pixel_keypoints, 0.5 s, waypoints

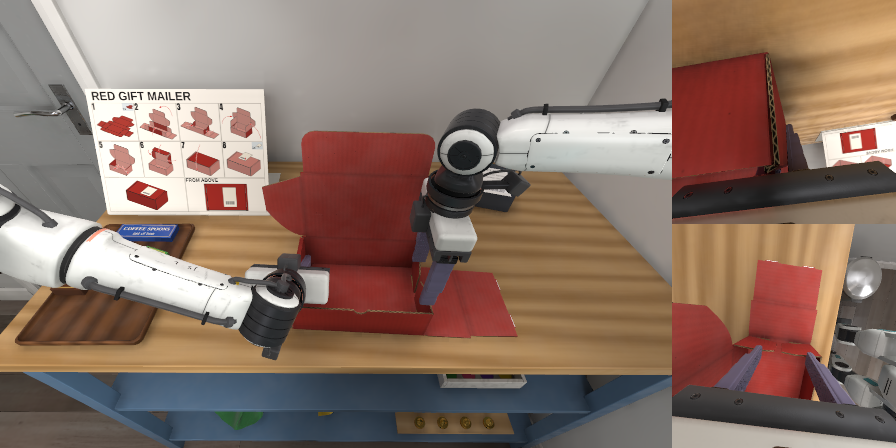R 155 92 524, 0 72 69, -6 69 -72, 80. L -70 78 619, 4 -12 99, -100 -5 4, 9. Base. Head 0 44. Camera 1371, 0 -72 -69

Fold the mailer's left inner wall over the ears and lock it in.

R602513517582548517591622512 L455581503456553503477554502 B500500500
